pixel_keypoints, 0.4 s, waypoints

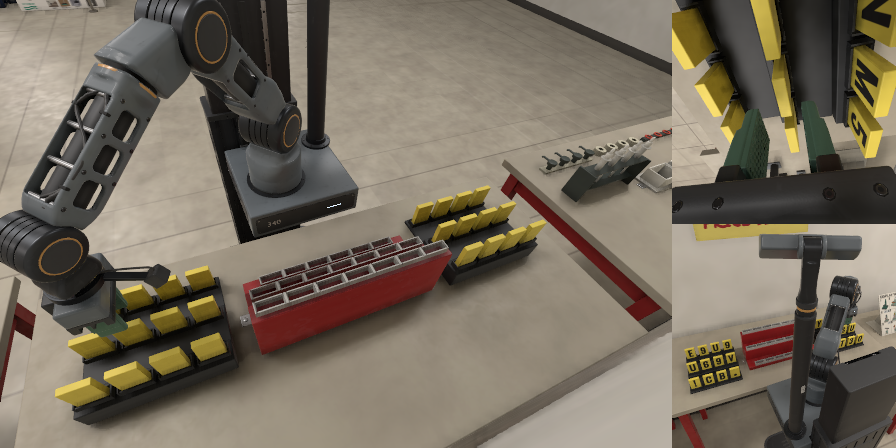R -363 149 528, -7 66 75, 39 71 -59, 32. Base. Camera 658, 6 -65 -76

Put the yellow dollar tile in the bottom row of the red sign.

R248588540285623532284664534
